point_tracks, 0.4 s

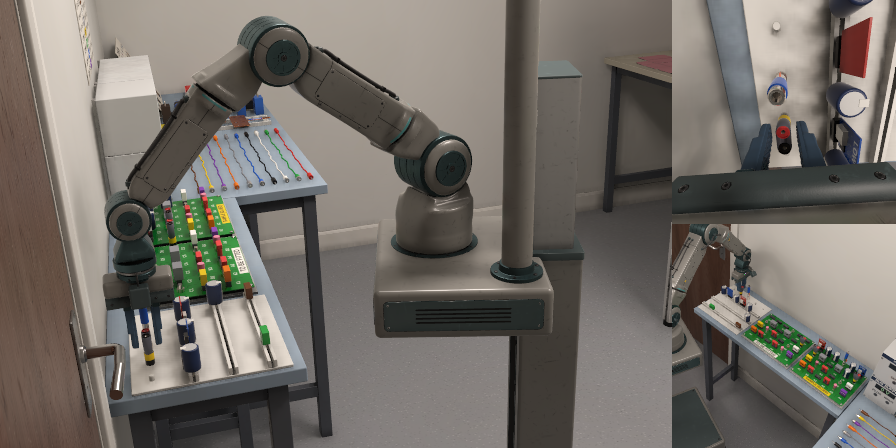R -324 195 1394, 5 93 36, 96 -14 23, 27. Base. Camera 725, -6 -93 -36
0: (135.8, 273.2, 1.351)
1: (131.4, 339.4, 1.389)
2: (159.5, 334.6, 1.400)
base: (0.000, 0.000, 0.000)

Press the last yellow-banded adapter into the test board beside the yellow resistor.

0: (135.7, 273.2, 1.351)
1: (139.3, 338.0, 1.392)
2: (151.4, 335.9, 1.397)
